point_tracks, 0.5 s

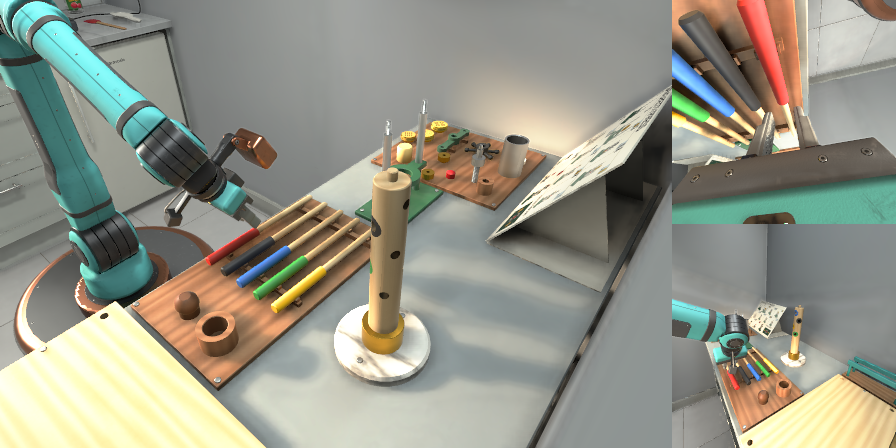R -175 -12 874, 36 44 83, -76 -38 53, 28. Camera 580, -2 -79 -61
0: (211.1, 186.2, 0.775)
1: (254.8, 221.4, 0.861)
2: (239.0, 212.4, 0.886)

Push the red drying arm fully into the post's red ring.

0: (215.6, 203.6, 0.799)
1: (257.6, 236.2, 0.885)
2: (242.2, 227.0, 0.911)
